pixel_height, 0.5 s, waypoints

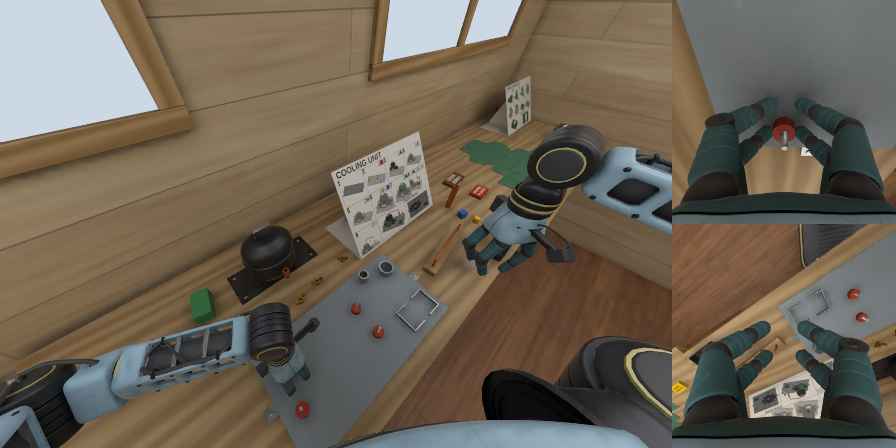R 301 370 258, 0 100 -5, -99 0 -15, 27, tips 19 -21 131, 19 22 131, -19 21 131, -19 -21 131. L -109 595 121, -3 100 -3, 67 0 -74, 17, tips 19 19 130, 19 -14 129, -19 -20 131, -19 20 131. Base. Camera 619, 0 72 70, 100 0 0

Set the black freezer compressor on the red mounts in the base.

R411236244480552501499t500500501i500499500m500500500r500500500 L284336092506505492509t500502501i500493502m500498501r500501500 B500500500
